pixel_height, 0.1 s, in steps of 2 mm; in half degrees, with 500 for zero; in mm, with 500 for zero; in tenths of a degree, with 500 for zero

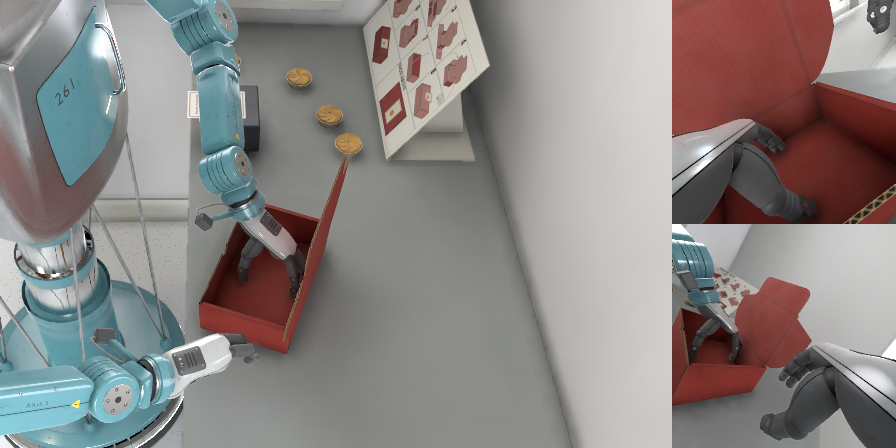R -52 1062 540, 30 89 34, 86 -41 31, 51, tips 15 14 124, 21 80 125, 4 80 125. L 7 1158 750, -6 96 -27, -96 2 29, 81, tips 19 -2 125, 21 -95 126, 7 -101 123. Base. Camera 1956, 9 79 61, 99 -11 0

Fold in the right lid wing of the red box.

R236366447514510507499t499501500i500500500m500500500 L266283390502499503502t495503500i500500500m497504502 B500500500
